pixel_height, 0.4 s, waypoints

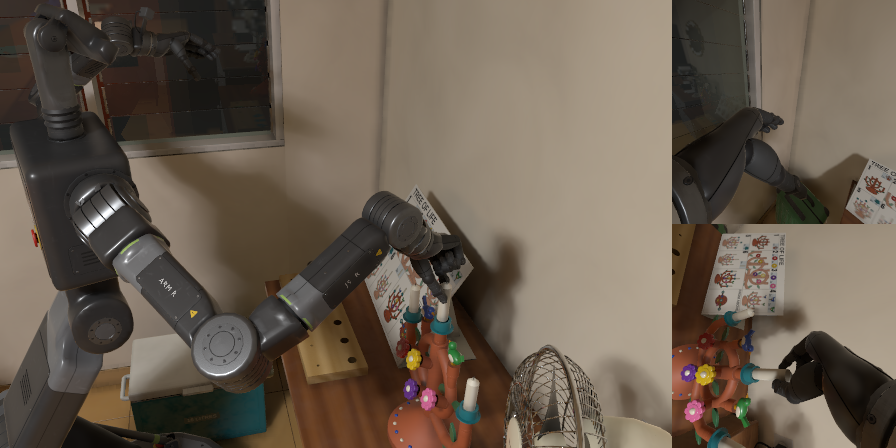R 196 614 859, 43 89 -16, 36 0 93, 7, tips 15 30 125, 15 60 126, 7 45 62, -10 42 56, -22 42 51. L -329 395 1535, 75 66 0, -28 31 -91, 96, tips 15 12 123, 21 -106 124, 4 -106 125, -13 -107 122, -28 -104 102. Base. Camera 971, 0 49 87, 100 -1 0

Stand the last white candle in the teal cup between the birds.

R443291353499500499493t501509498i501491496m500500500r500500500l500500500 L205063577500500500500 B500499500
